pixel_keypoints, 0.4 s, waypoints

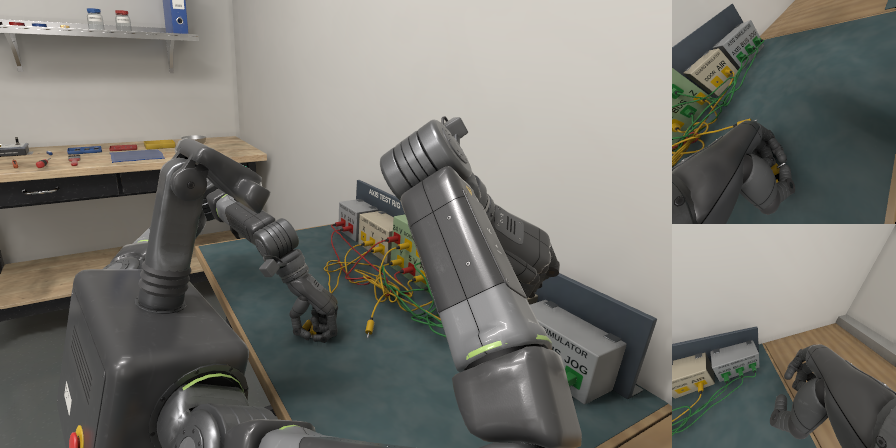R 219 73 559, 13 67 74, 95 13 -28, 13, tips 17 27 106, 18 67 108, 6 44 75, -10 40 67, -21 39 60. L -48 241 879, -14 97 21, -98 -17 11, 0, tips 18 -35 106, 19 -54 107, 6 -43 74, -9 -40 66, -21 -39 59. Base. Camera 531, 2 -94 -35

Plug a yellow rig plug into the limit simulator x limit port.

R683489500651579501681586498t501500501i499500500m500500499r500500500l500500500 L483593502469672503481676502t501489495i502508496m500500497r499500497l501499498 B500500500
